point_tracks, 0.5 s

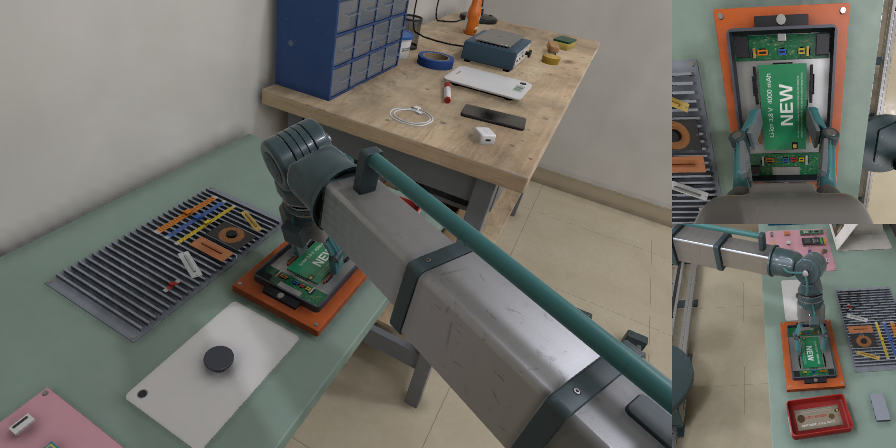R -29 52 747, 8 60 80, 86 37 -36, 57. Camera 509, 10 -80 -58
0: (307.7, 208.7, 0.651)
1: (297.1, 245.7, 0.760)
2: (337.2, 264.4, 0.733)

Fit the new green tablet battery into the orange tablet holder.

0: (307.7, 207.6, 0.650)
1: (293.5, 243.1, 0.762)
2: (341.5, 265.4, 0.729)
